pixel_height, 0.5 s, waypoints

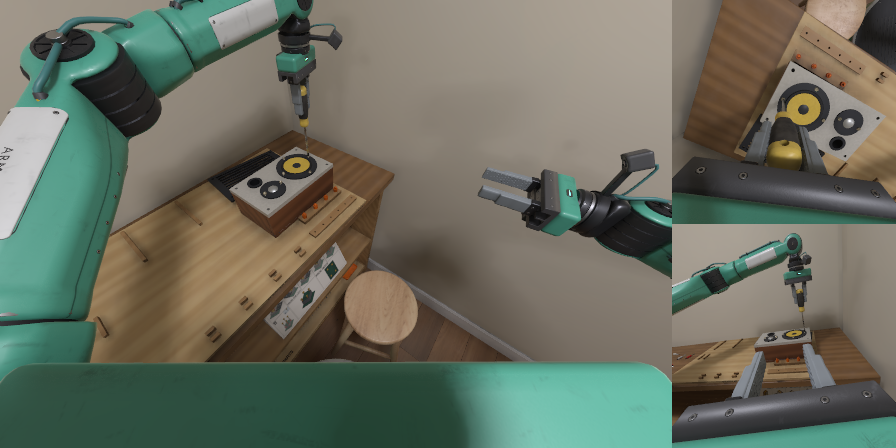R 280 270 318, -87 0 50, 50 0 87, 48. L -90 262 619, 0 100 0, -34 0 -94, 33. Base. Head 0 50. Camera 538, 0 77 63, 100 0 0

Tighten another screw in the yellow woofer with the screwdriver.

R488182268499500500500 L285100292500478500467 B500500500
